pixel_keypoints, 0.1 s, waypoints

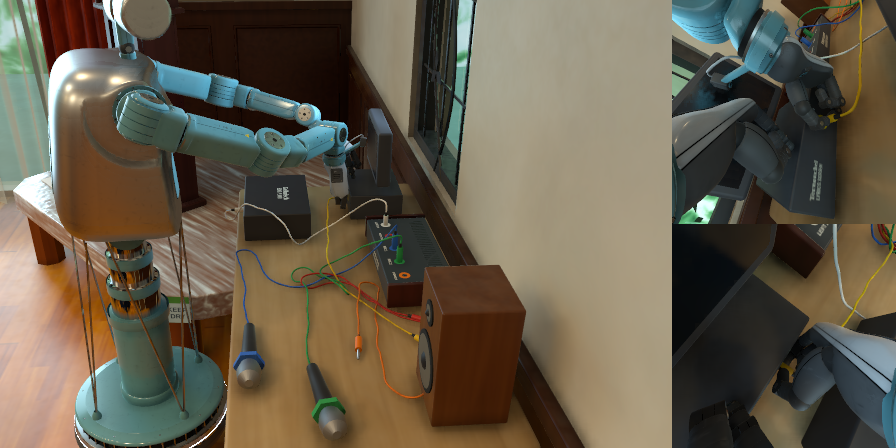R 20 -74 1947, 7 42 90, 1 91 -42, 0, tips 16 37 105, 19 57 108, 6 45 62. L 47 -149 1970, 38 83 41, -65 -8 76, 0, tips 21 -44 80, 17 -50 125, 6 -44 75. Base. Camera 862, 1 -89 -46

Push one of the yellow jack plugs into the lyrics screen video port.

R502433500505456501505469500t504520487i505479486m500500500 L500376502512429502517430502t500500500i501506498m500500500 B501500500
